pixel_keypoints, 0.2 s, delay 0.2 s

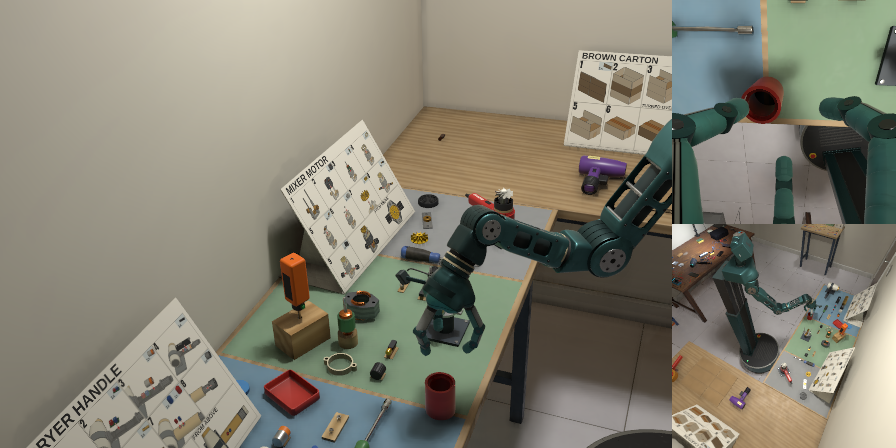R 208 223 1505, -1 86 50, 80 -29 52, 74, tips 0 -45 152, 40 23 153, -39 23 153. Base. Camera 1134, -8 -85 -52

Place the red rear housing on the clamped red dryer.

R601640493583732494620695495t500500500i500501500m500501500 B500500500
